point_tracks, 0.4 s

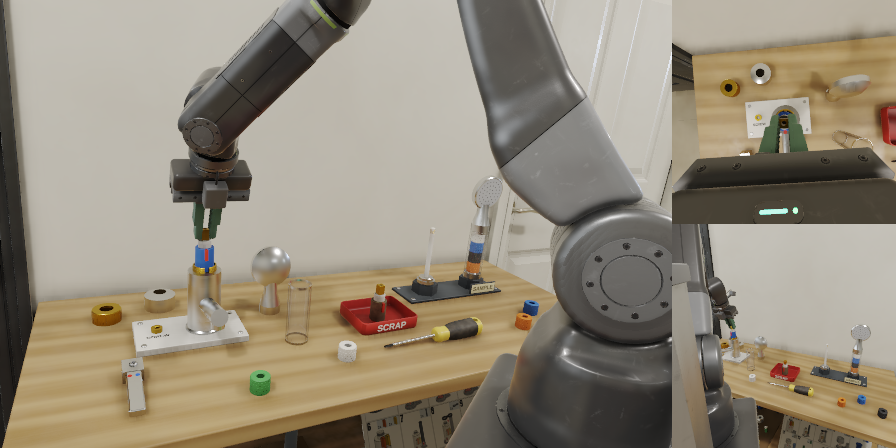R -209 9 773, -25 77 59, 90 -4 43, 11. Base. Camera 415, 8 -96 -26
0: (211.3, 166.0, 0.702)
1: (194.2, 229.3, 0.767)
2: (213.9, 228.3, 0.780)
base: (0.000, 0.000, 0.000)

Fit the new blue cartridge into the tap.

0: (211.2, 180.2, 0.708)
1: (197.8, 241.6, 0.775)
2: (210.4, 240.9, 0.783)
